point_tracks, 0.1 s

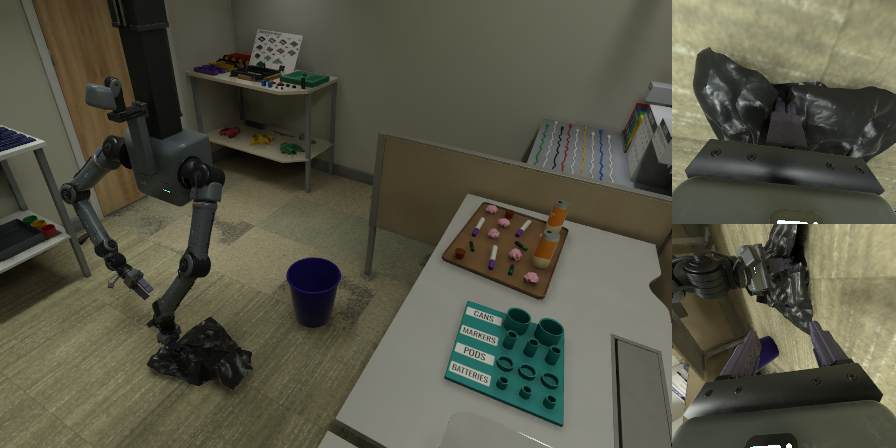R -889 326 1884, 70 71 2, -54 52 66, 70. L -750 570 1837, -7 82 56, 45 -48 75, 2. Base. Camera 1581, 4 -83 -56
0: (128.2, 274.1, 1.881)
1: (148.7, 288.2, 1.854)
2: (144.2, 296.0, 1.913)
10: (167.2, 329.5, 1.769)
11: (173.5, 345.4, 1.845)
12: (169.9, 348.8, 1.829)
base: (0.000, 0.000, 0.000)

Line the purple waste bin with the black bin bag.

0: (128.1, 274.2, 1.882)
1: (148.6, 288.2, 1.855)
2: (144.1, 296.0, 1.914)
10: (168.3, 324.5, 1.749)
11: (173.3, 340.3, 1.826)
12: (170.0, 343.3, 1.811)
